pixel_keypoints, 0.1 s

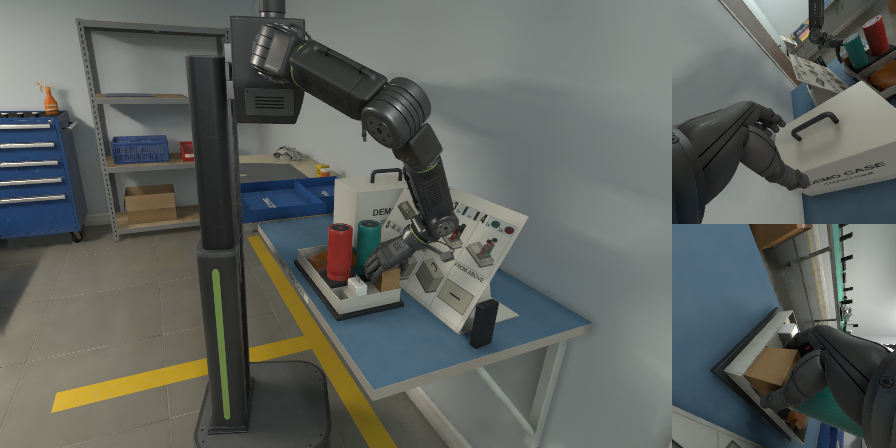R 124 125 1013, -11 62 78, -92 23 -32, 63, tips 13 1 104, 18 77 105, 4 77 106, -10 77 102, -23 79 90. L 131 -307 1474, 9 97 20, -61 -11 79, 72, tips 13 3 104, 17 -81 105, 3 -81 105, -10 -82 102, -23 -82 89. Base. Camera 1357, 3 -93 -36

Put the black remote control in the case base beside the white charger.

R560524495566560496533575494t500500500i500501500m500500500r500500500l500500500 L533319500526372503545370497t500500500i500500500m500500500r500500500l500500500 B500500500
